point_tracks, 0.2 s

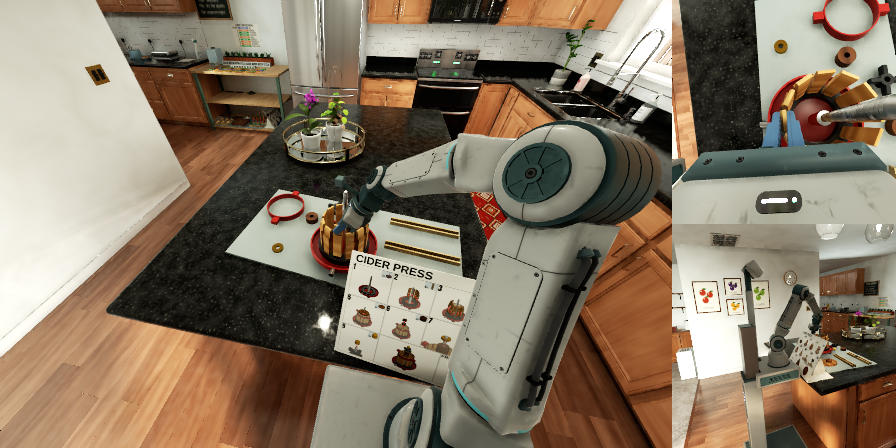R 7 14 725, -49 50 71, 32 -65 68, 8. Base. Head 11 44. Camera 714, 0 -72 -70
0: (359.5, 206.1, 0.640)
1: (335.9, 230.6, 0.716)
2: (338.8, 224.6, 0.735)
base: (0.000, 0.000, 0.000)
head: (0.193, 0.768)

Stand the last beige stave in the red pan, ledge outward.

0: (360.0, 208.0, 0.643)
1: (336.6, 231.1, 0.721)
2: (338.7, 226.8, 0.735)
